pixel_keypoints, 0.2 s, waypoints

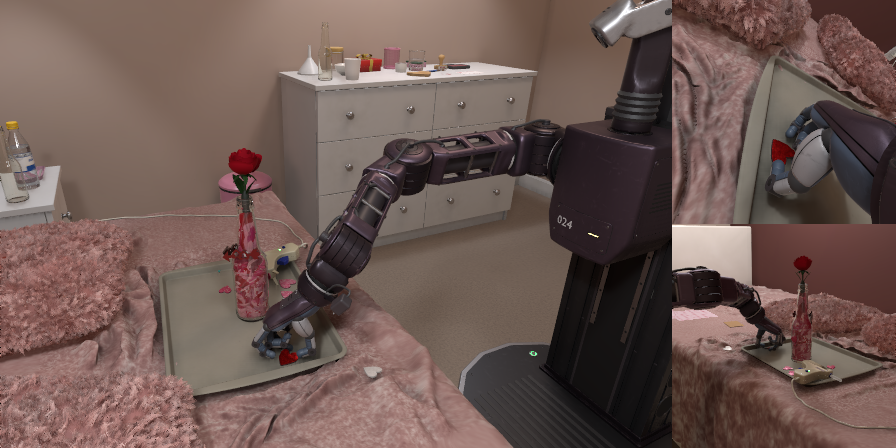R -78 214 756, 3 94 33, -100 2 1, 20, tips 13 17 90, 14 62 91, 6 37 63, -10 36 95, -18 33 50. Camera 514, 1 -91 -42

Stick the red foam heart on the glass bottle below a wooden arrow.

R445599498461700498440700498t500502499i500500500m500500500r501500500l500500500
